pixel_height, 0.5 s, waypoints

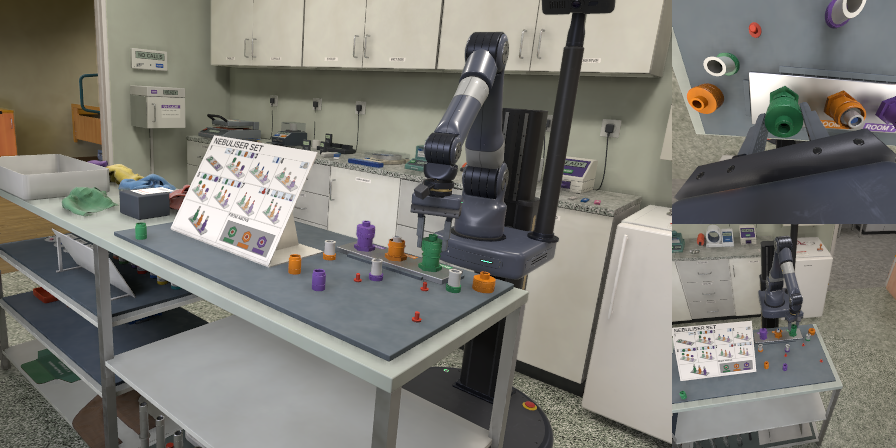R 248 333 1172, 0 100 0, -94 0 34, 47. Base. Camera 421, 1 25 97, 100 -6 0

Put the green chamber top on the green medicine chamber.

R431243088500525500499 B500500500
